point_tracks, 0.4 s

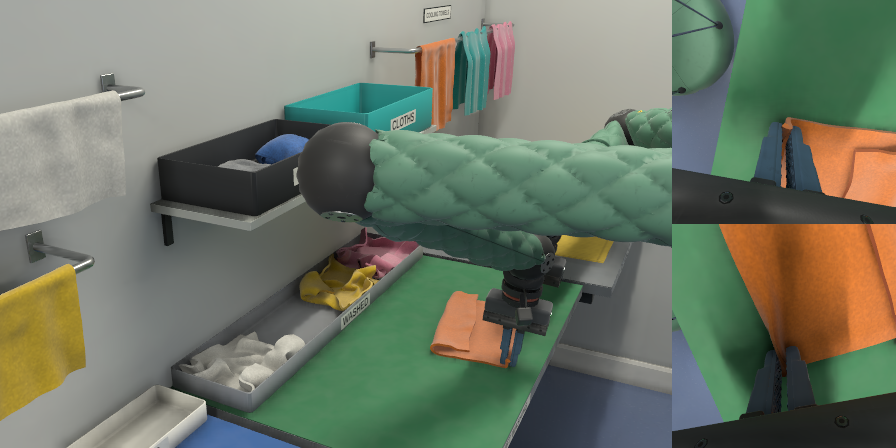R 401 176 1455, -7 92 38, -89 -23 40, 7. L 317 244 1269, -6 92 38, -91 -20 35, 6. Base. Camera 684, -1 -94 -34
0: (536.2, 255.0, 1.409)
1: (532.4, 308.4, 1.450)
2: (519.4, 304.8, 1.460)
10: (518.8, 298.6, 1.224)
11: (501.0, 354.5, 1.274)
12: (515.4, 358.4, 1.265)
base: (0.000, 0.000, 0.000)

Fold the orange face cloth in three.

0: (522.4, 242.4, 1.414)
1: (527.4, 296.6, 1.447)
2: (515.6, 295.3, 1.457)
10: (503.6, 284.6, 1.226)
11: (496.5, 344.0, 1.270)
12: (510.3, 345.6, 1.260)
